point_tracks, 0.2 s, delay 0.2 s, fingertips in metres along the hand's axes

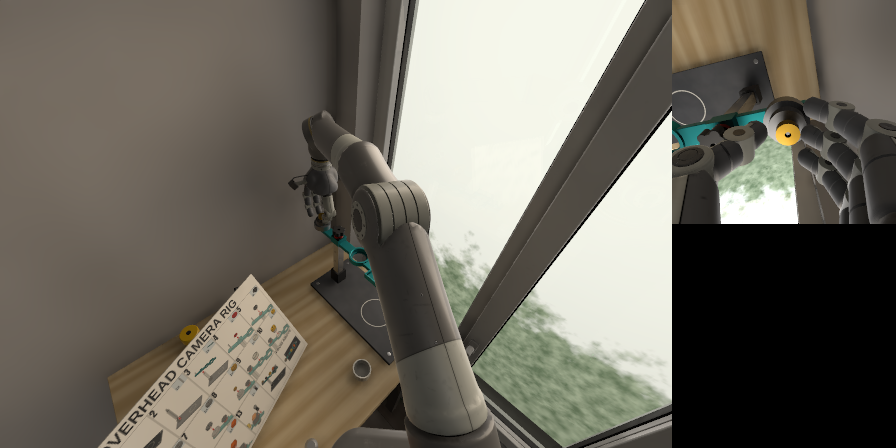R -46 -34 899, -2 76 65, -42 -60 68, 34, tips 0 -30 176, 30 28 178, 0 28 178, -30 27 178. Base. Camera 831, 0 -76 -65
0: (320.7, 181.4, 0.821)
1: (324.5, 217.4, 0.881)
2: (318.1, 208.1, 0.918)
3 thumb: (0.000, -0.030, 0.176)
4 index: (0.030, 0.028, 0.178)
5 middle: (0.000, 0.028, 0.178)
6 ring: (-0.030, 0.027, 0.178)
base: (0.000, 0.000, 0.000)

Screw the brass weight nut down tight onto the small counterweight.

0: (321.2, 180.8, 0.824)
1: (329.8, 213.8, 0.895)
2: (314.5, 210.4, 0.908)
4 index: (0.030, 0.027, 0.178)
6 ring: (-0.030, 0.028, 0.178)
